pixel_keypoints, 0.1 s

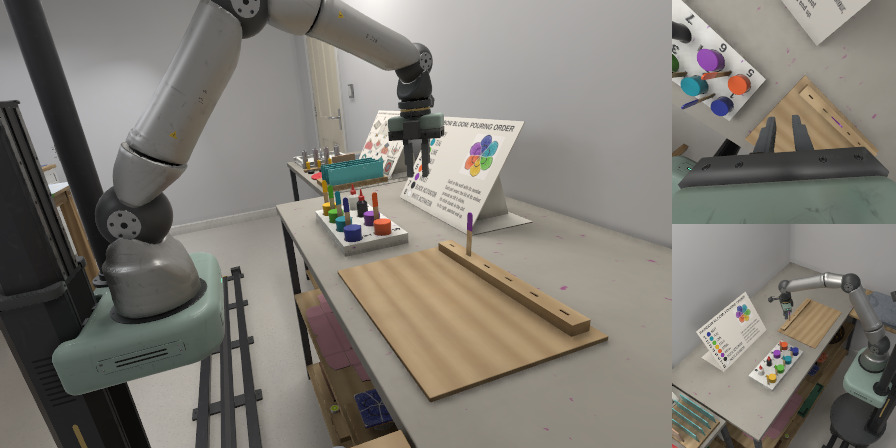R 182 -117 837, 11 94 32, 90 4 -44, 23. Base. Camera 383, -11 -94 -33

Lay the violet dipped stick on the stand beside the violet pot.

R588339473580424471601423478 B500500500
